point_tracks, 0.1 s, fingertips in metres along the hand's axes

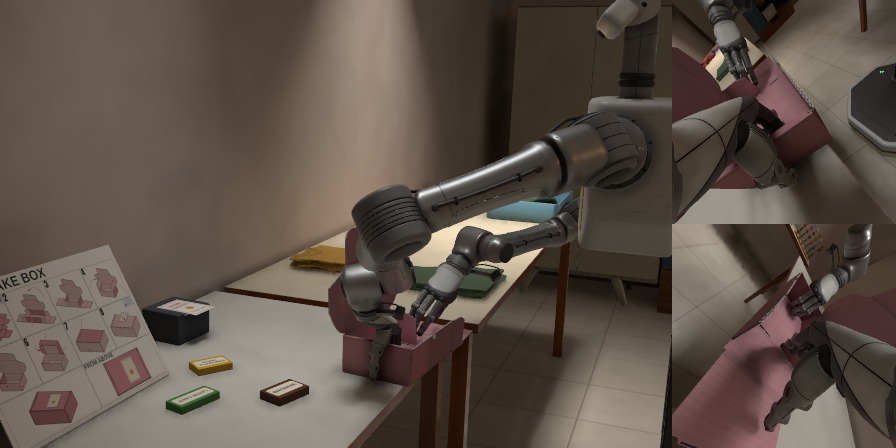R 223 242 1958, -39 87 30, -48 9 -87, 104, tips 9 -10 133, 25 113 135, 6 112 136, -12 113 132. L 99 307 1709, -9 98 17, -48 11 -87, 50, tips 13 -15 134, 25 -78 133, 6 -84 134, -11 -86 131. Base. Camera 1429, 2 -98 -19
0: (448.5, 281.0, 1.922)
1: (436.5, 318.1, 2.012)
2: (416.9, 328.0, 1.904)
3 thumb: (0.009, -0.010, 0.133)
4 index: (0.025, 0.113, 0.135)
5 middle: (0.006, 0.112, 0.136)
6 ring: (-0.012, 0.113, 0.132)
10: (387.3, 313.7, 1.688)
11: (374.6, 372.8, 1.678)
12: (388.6, 364.0, 1.739)
13 thumb: (0.013, -0.015, 0.134)
14 index: (0.025, -0.078, 0.133)
15 middle: (0.006, -0.084, 0.134)
16 ring: (-0.011, -0.086, 0.131)
base: (0.000, 0.000, 0.000)

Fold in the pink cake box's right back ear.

0: (444.5, 287.4, 1.894)
1: (432.5, 324.7, 1.984)
2: (412.5, 335.2, 1.877)
5 middle: (0.007, 0.113, 0.135)
6 ring: (-0.012, 0.113, 0.131)
10: (387.4, 318.9, 1.692)
11: (372.2, 378.9, 1.673)
12: (389.6, 368.6, 1.749)
14 index: (0.025, -0.105, 0.135)
15 middle: (0.007, -0.093, 0.136)
16 ring: (-0.011, -0.087, 0.131)
